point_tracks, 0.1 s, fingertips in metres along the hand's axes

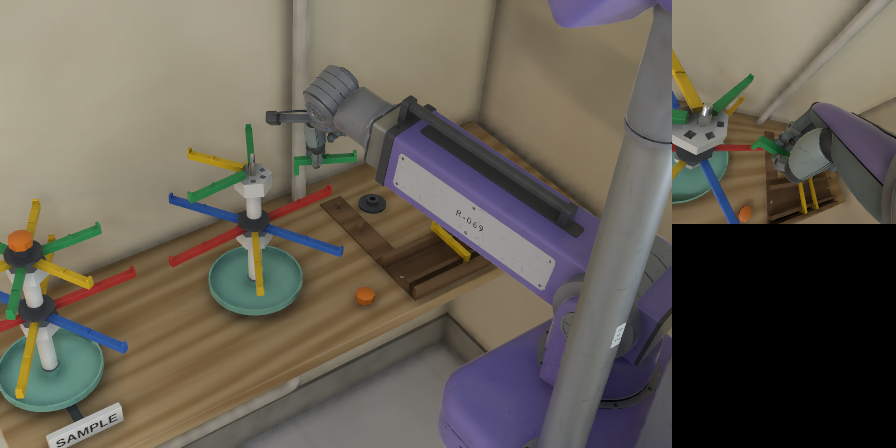R -33 -112 1651, -3 75 67, -6 -67 74, 7, tips 15 36 121, 25 57 122, 6 58 123, -8 29 64, -17 31 56. Base. Camera 1297, 3 -75 -66
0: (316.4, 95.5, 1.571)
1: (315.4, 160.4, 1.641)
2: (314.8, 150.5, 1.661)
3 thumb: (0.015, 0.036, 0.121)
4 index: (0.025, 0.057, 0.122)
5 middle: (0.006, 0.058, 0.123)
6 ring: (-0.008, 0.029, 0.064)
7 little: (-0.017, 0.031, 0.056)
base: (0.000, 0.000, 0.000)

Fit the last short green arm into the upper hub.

0: (300.0, 97.8, 1.526)
1: (297.9, 163.0, 1.599)
2: (301.2, 155.7, 1.613)
3 thumb: (0.018, 0.057, 0.112)
4 index: (0.022, 0.046, 0.118)
5 middle: (0.006, 0.049, 0.117)
7 little: (-0.016, 0.031, 0.057)
